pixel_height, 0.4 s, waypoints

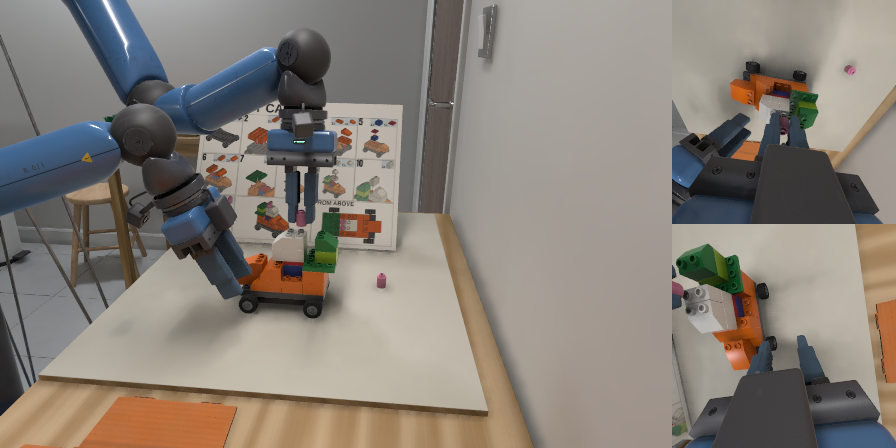R -137 313 596, 42 90 7, -10 12 -99, 38. L -48 243 672, -1 99 -15, 99 0 -12, 15. Base. Camera 396, 1 36 93, 100 -1 0

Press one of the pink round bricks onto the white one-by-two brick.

R234278083 L301219144500500500485 B500500500
